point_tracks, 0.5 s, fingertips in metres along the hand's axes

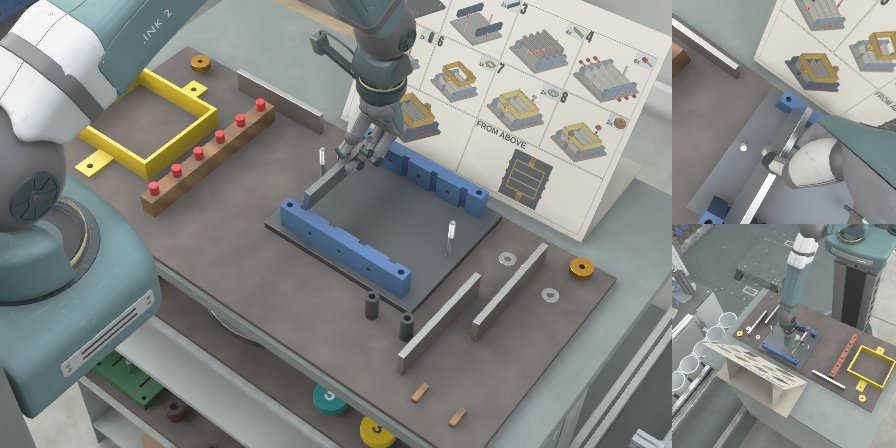R 21 -71 1409, -46 84 30, 58 2 81, 0, tips 43 56 113, 19 43 115, 6 40 64. Base. Camera 1079, 0 -67 -74
0: (391.6, 94.7, 1.373)
1: (346.0, 170.6, 1.401)
2: (354.3, 171.5, 1.417)
3 thumb: (0.043, 0.056, 0.113)
4 index: (0.019, 0.043, 0.115)
5 middle: (0.006, 0.040, 0.064)
base: (0.000, 0.000, 0.000)

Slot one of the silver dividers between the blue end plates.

0: (387.6, 99.4, 1.384)
1: (342.8, 174.9, 1.412)
2: (351.0, 175.7, 1.428)
3 thumb: (0.037, 0.058, 0.113)
4 index: (0.020, 0.040, 0.113)
